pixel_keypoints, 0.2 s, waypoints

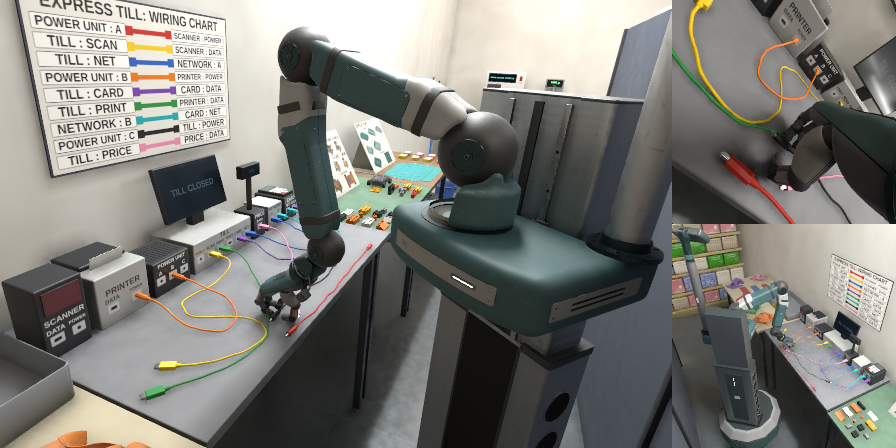R -132 216 946, -1 89 46, -91 -20 36, 10, tips 17 29 107, 18 65 107, 6 43 74. Base. Camera 1343, 5 -93 -36

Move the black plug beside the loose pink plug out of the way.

R439574501447642502438637499t500505500i500496501m501500500 B500500500
